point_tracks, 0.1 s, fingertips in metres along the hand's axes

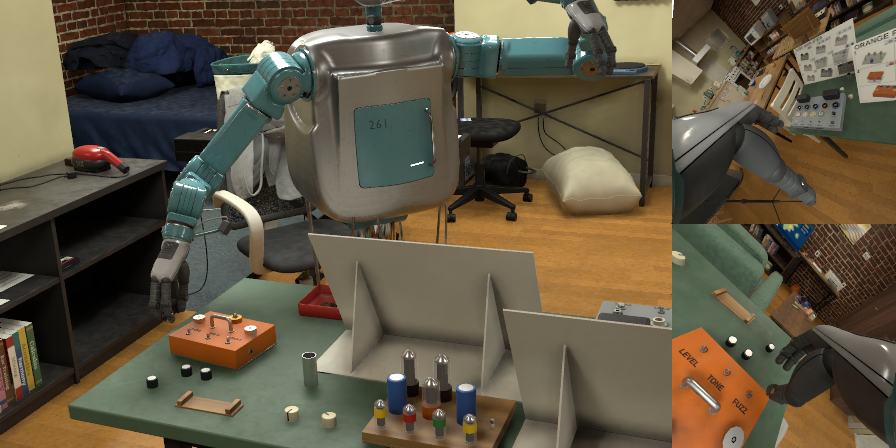R -318 170 1805, 6 95 31, -42 31 -85, 33, tips 14 23 124, 24 71 125, 6 71 125. L 533 -336 1952, 6 95 31, -41 -26 88, 96, tips 15 12 123, 21 -106 124, 4 -106 125. Base. Camera 807, -6 -95 -31
0: (166.6, 252.4, 1.768)
1: (181.2, 304.4, 1.828)
2: (165.8, 314.9, 1.783)
3 thumb: (0.014, 0.023, 0.124)
4 index: (0.024, 0.071, 0.125)
5 middle: (0.006, 0.071, 0.125)
10: (587.0, 7.5, 1.915)
11: (568.4, 62.2, 2.003)
12: (603.6, 68.2, 1.901)
13 thumb: (0.015, 0.012, 0.123)
14 index: (0.021, -0.106, 0.124)
15 middle: (0.004, -0.106, 0.125)
base: (0.000, 0.000, 0.000)

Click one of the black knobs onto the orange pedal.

0: (150.4, 262.4, 1.721)
1: (165.5, 315.5, 1.781)
2: (149.5, 326.5, 1.735)
3 thumb: (0.014, 0.022, 0.124)
10: (587.1, 7.4, 1.915)
11: (568.4, 62.1, 2.003)
12: (603.6, 68.1, 1.901)
